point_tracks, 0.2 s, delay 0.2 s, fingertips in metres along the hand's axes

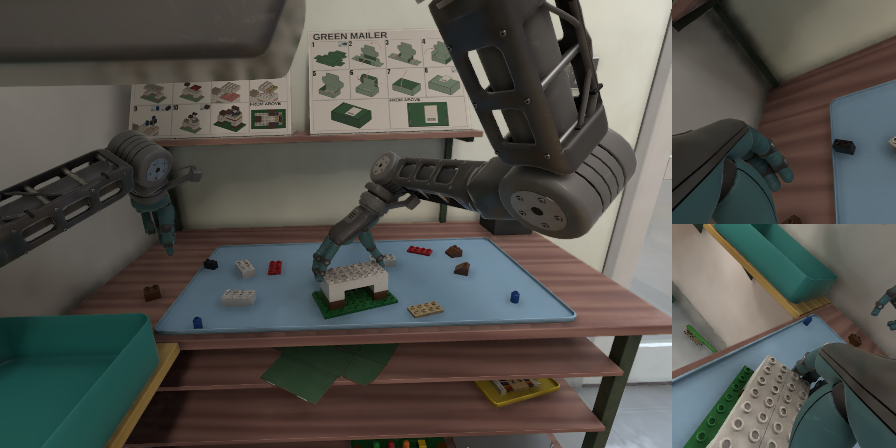R 30 101 715, 3 94 34, -94 14 -31, 96, tips 15 -24 117, 20 116 118, 4 115 122, -12 106 122. L -356 43 718, 3 94 34, 49 28 -83, 43, tips 15 -18 124, 24 -76 126, 6 -76 125, -10 -40 66. Base. Camera 399, -3 -94 -34
0: (348.3, 217.2, 0.674)
1: (374.0, 265.9, 0.733)
2: (323.1, 276.0, 0.697)
3 thumb: (0.015, -0.024, 0.117)
4 index: (0.020, 0.116, 0.118)
5 middle: (0.004, 0.115, 0.122)
6 ring: (-0.012, 0.106, 0.122)
10: (155.8, 188.1, 0.678)
11: (168.8, 248.3, 0.692)
12: (166.4, 238.5, 0.744)
13 thumb: (0.015, -0.018, 0.124)
14 index: (0.024, -0.076, 0.126)
15 middle: (0.006, -0.076, 0.125)
16 ring: (-0.010, -0.040, 0.066)
base: (0.000, 0.000, 0.000)

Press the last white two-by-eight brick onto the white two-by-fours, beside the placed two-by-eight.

0: (348.1, 212.5, 0.672)
1: (374.2, 261.8, 0.730)
2: (323.0, 271.8, 0.694)
3 thumb: (0.016, -0.035, 0.108)
4 index: (0.020, 0.129, 0.108)
5 middle: (0.004, 0.129, 0.111)
6 ring: (-0.012, 0.126, 0.109)
10: (155.7, 188.0, 0.677)
11: (168.6, 248.4, 0.691)
12: (166.3, 238.5, 0.743)
14 index: (0.024, -0.076, 0.125)
